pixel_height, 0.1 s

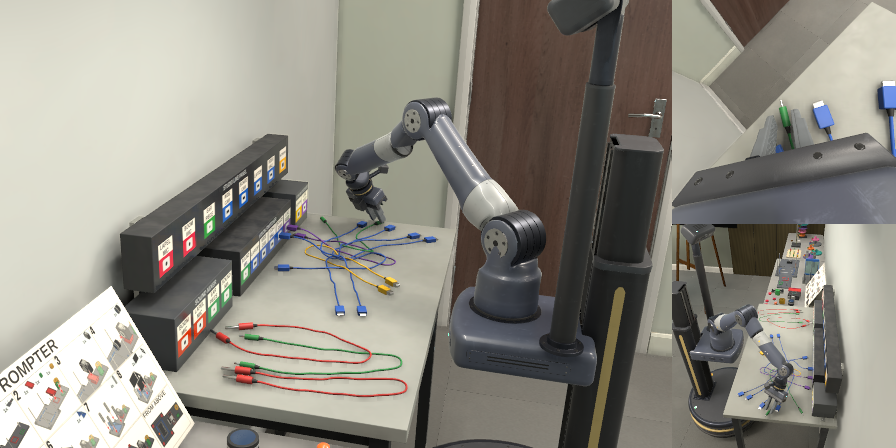R 148 732 2103, 40 82 41, 72 0 -70, 23. Base. Camera 758, 1 34 94, 100 -3 0

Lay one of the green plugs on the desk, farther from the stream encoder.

R377218017500500500500 B500500500
